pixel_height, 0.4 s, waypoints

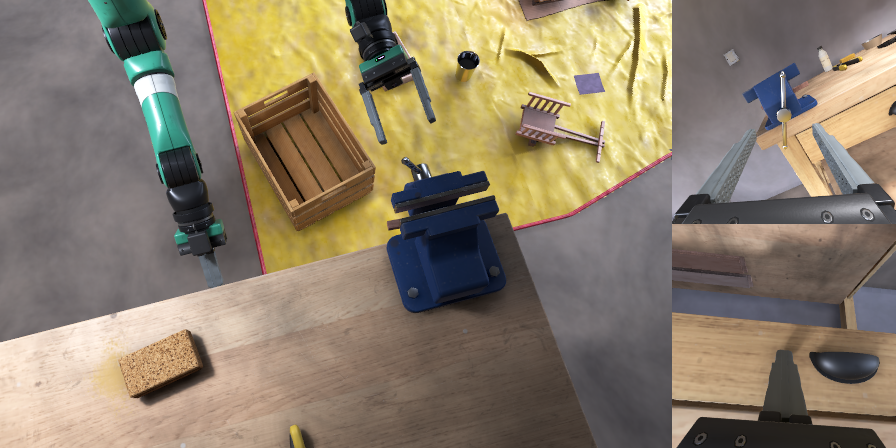R -233 964 185, 21 58 -79, 97 0 25, 0. L 100 805 444, 25 0 -97, -89 40 -23, 78. Base. Camera 1010, -2 95 32, 100 2 0

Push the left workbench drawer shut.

R224321048491500497500 L405126205500500500500 B500500500
